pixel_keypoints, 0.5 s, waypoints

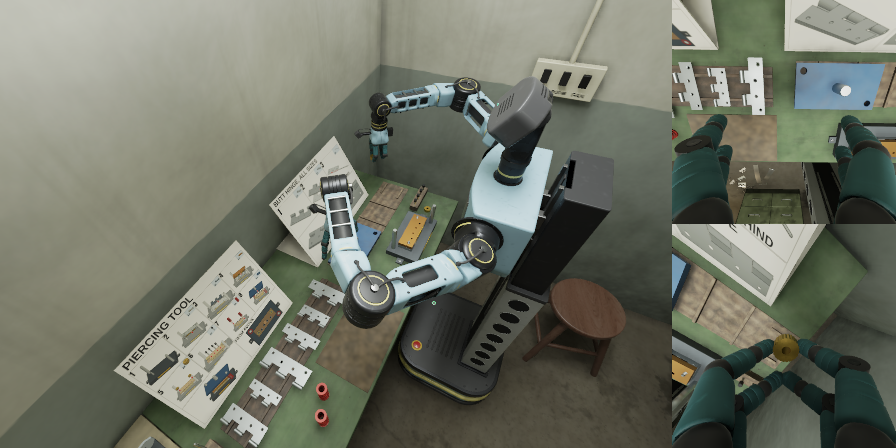R 168 -272 1305, 6 65 76, -12 -75 65, 19, tips 19 -16 130, 19 20 131, -19 4 127, -19 -7 127. L 14 54 989, 8 65 75, 49 -68 54, 112, tips 19 66 131, 19 -66 131, -19 -66 131, -19 66 131. Base. Camera 1002, -8 -65 -75

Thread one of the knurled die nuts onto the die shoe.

R571375428569418436566413429t500511496i500482493m500496498r500504498 L501485500514503500493549500 B500500500
